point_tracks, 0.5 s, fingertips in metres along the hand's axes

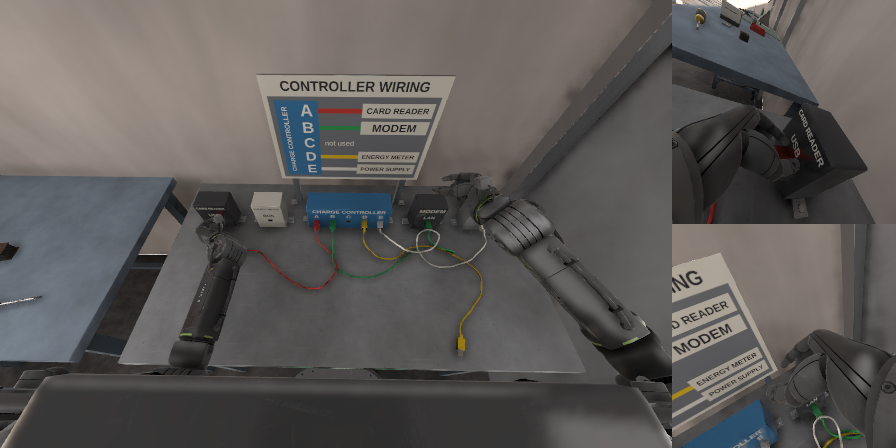R 244 -92 552, -60 -19 78, 70 -58 41, 18, tips 13 18 105, 12 61 105, 5 36 62, -9 34 55, -18 32 50. L -369 -14 741, -3 -53 85, 98 -17 -8, 12, tips 13 -22 104, 13 -58 106, 5 -36 59, -9 -34 53, -18 -33 48. Base. Camera 665, 0 -57 -82
0: (500.7, 186.4, 0.459)
1: (436.9, 187.1, 0.544)
2: (445.5, 178.7, 0.560)
3 thumb: (0.013, 0.018, 0.105)
4 index: (0.012, 0.061, 0.105)
5 middle: (0.005, 0.036, 0.062)
6 ring: (-0.009, 0.034, 0.055)
7 little: (-0.018, 0.032, 0.050)
10: (197.8, 241.8, 0.640)
11: (220.4, 217.6, 0.740)
12: (210.6, 219.3, 0.742)
13 thumb: (0.013, -0.022, 0.104)
14 index: (0.013, -0.058, 0.106)
15 middle: (0.005, -0.036, 0.059)
16 ring: (-0.009, -0.034, 0.053)
17 little: (-0.018, -0.033, 0.048)
base: (0.000, 0.000, 0.000)

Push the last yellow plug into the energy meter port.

0: (500.7, 186.5, 0.459)
1: (436.8, 187.1, 0.544)
2: (445.4, 178.7, 0.559)
6 ring: (-0.009, 0.033, 0.055)
7 little: (-0.017, 0.033, 0.049)
10: (182.1, 244.1, 0.573)
11: (210.2, 216.8, 0.673)
12: (197.4, 219.2, 0.676)
13 thumb: (0.013, -0.018, 0.105)
14 index: (0.013, -0.061, 0.105)
15 middle: (0.005, -0.037, 0.062)
16 ring: (-0.009, -0.034, 0.055)
17 little: (-0.018, -0.032, 0.050)
